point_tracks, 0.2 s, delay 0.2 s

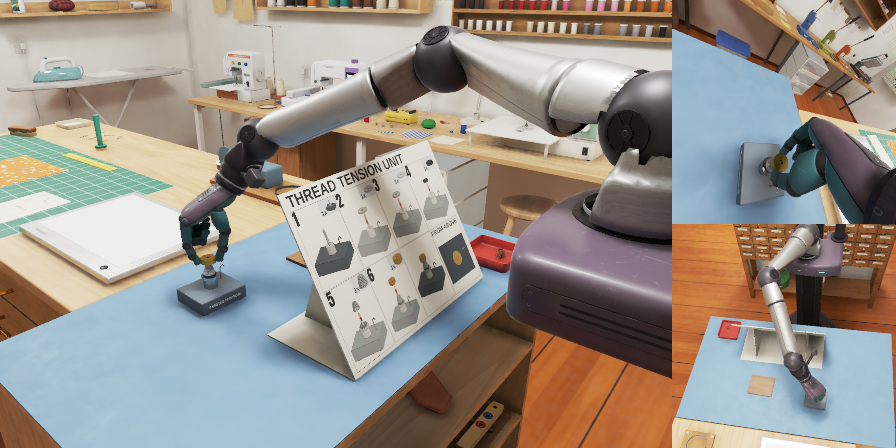R -239 60 1019, 1 92 39, -95 13 -27, 14, tips 15 25 124, 15 64 125, 6 44 74, -10 40 66, -21 39 59. Base. Camera 546, -1 -92 -39
0: (198.7, 194.6, 0.972)
1: (214.9, 254.4, 1.023)
2: (196.4, 257.1, 1.014)
3: (0.015, 0.025, 0.124)
4: (0.015, 0.064, 0.125)
5: (0.006, 0.044, 0.074)
6: (-0.010, 0.040, 0.066)
7: (-0.021, 0.039, 0.059)
base: (0.000, 0.000, 0.000)

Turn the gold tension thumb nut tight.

0: (200.4, 195.3, 0.973)
1: (211.4, 257.4, 1.016)
2: (202.7, 255.4, 1.024)
3: (0.016, 0.036, 0.122)
4: (0.016, 0.055, 0.123)
5: (0.006, 0.044, 0.069)
6: (-0.010, 0.040, 0.061)
7: (-0.020, 0.040, 0.055)
